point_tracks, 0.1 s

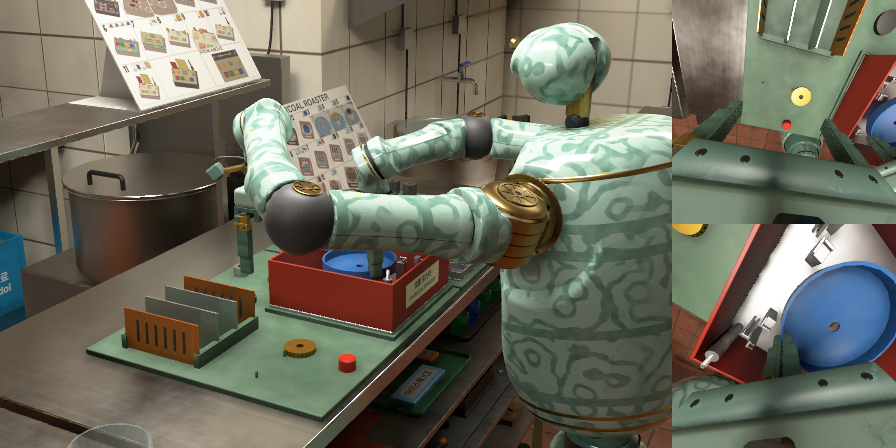R 73 85 1656, 1 95 32, -37 -30 88, 1. L -110 48 1444, 1 95 31, 49 -28 83, 110. Base. Camera 1567, -1 -95 -32
0: (374.2, 207.5, 1.617)
1: (376.3, 270.7, 1.647)
2: (371.7, 266.9, 1.665)
10: (264.2, 181.6, 1.407)
11: (288.3, 240.9, 1.498)
12: (244.2, 265.6, 1.391)
base: (0.000, 0.000, 0.000)

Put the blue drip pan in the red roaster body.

0: (375.8, 209.9, 1.620)
1: (377.3, 272.7, 1.651)
2: (372.9, 268.9, 1.668)
10: (264.3, 181.5, 1.407)
11: (288.4, 240.8, 1.498)
12: (244.3, 265.4, 1.391)
